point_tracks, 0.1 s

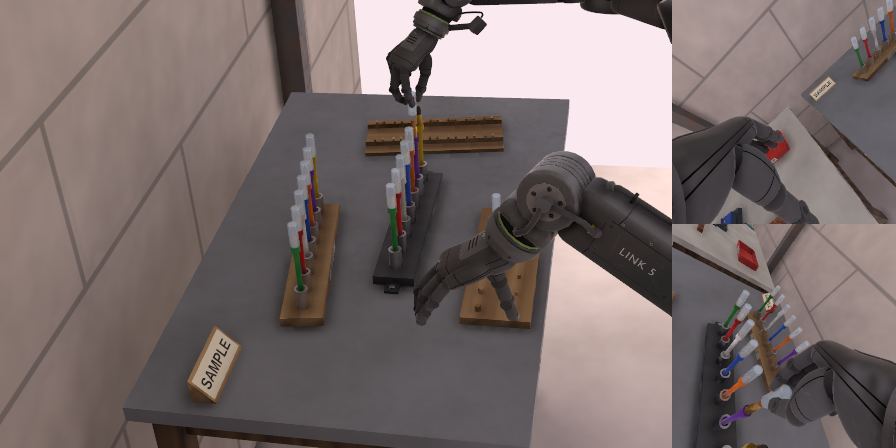R 132 -217 1936, 4 84 55, -81 35 -47, 6, tips 13 28 104, 21 46 105, 5 48 105, -9 36 47, -18 35 43. L 152 98 1283, 9 82 56, 97 5 -23, 81, tips 13 10 103, 18 -89 104, 3 -90 105, -11 -90 102, -24 -88 86. Base. Camera 1929, -9 -82 -56
0: (410.7, 32.9, 1.870)
1: (417.0, 95.1, 1.942)
2: (405.4, 99.6, 1.929)
3: (0.013, 0.028, 0.104)
4: (0.021, 0.046, 0.105)
5: (0.005, 0.048, 0.105)
6: (-0.009, 0.036, 0.047)
7: (-0.018, 0.035, 0.043)
10: (464.7, 222.5, 1.216)
11: (511.7, 311.9, 1.271)
12: (424.0, 305.8, 1.295)
13: (0.013, 0.010, 0.103)
14: (0.018, -0.089, 0.104)
15: (0.003, -0.090, 0.105)
16: (-0.011, -0.090, 0.102)
17: (-0.024, -0.088, 0.086)
base: (0.000, 0.000, 0.000)

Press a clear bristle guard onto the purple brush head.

0: (410.9, 33.2, 1.870)
1: (415.7, 95.9, 1.941)
2: (406.7, 99.3, 1.931)
3: (0.014, 0.045, 0.098)
4: (0.018, 0.037, 0.102)
5: (0.004, 0.039, 0.101)
6: (-0.009, 0.035, 0.047)
7: (-0.018, 0.034, 0.044)
10: (465.1, 222.5, 1.216)
11: (512.0, 312.0, 1.271)
12: (424.3, 305.8, 1.295)
